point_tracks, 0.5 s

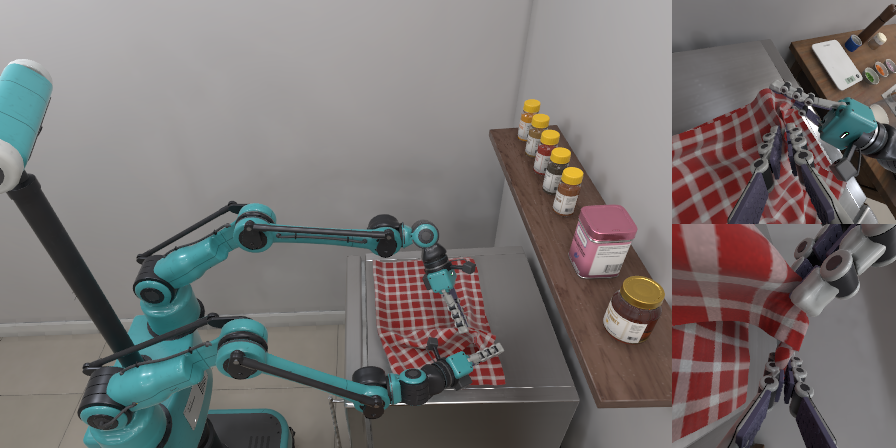R 403 319 1244, 87 -22 43, 25 -56 -79, 0. L 324 258 1262, 40 91 9, -37 25 -89, 8. Camera 2005, -9 -75 -65
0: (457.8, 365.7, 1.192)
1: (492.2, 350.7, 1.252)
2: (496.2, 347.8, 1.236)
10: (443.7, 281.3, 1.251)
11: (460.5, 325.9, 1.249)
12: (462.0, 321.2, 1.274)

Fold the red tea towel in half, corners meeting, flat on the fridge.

0: (461.4, 370.8, 1.201)
1: (495.6, 357.8, 1.262)
2: (498.3, 352.9, 1.249)
10: (442.1, 286.9, 1.248)
11: (461.3, 329.6, 1.254)
12: (462.6, 324.7, 1.276)
